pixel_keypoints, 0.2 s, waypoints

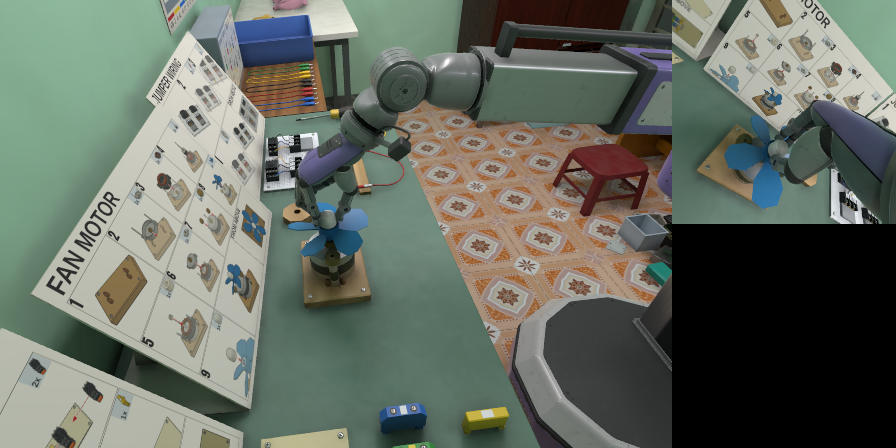R -14 -14 643, 7 76 65, -99 12 -3, 17, tips 15 30 122, 23 63 123, 7 62 122, -8 29 64, -17 31 56. Base. Camera 538, -7 -76 -65

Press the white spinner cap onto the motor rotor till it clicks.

R483385497498482498482485498t503529487i498483495m498486493r500500498l501500501 B500500500
